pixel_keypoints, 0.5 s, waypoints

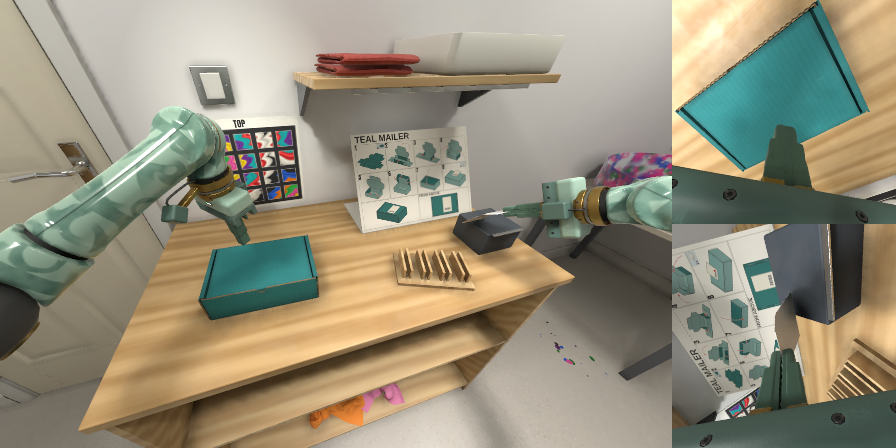R 411 -30 526, -39 1 92, 16 98 6, 0. L -196 29 470, 8 73 67, -84 -31 44, 0. Base. Head -15 36. Camera 445, 0 -81 -59

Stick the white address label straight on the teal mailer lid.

R686471466625471473626484473 L378434523405503519409509510 B500500500
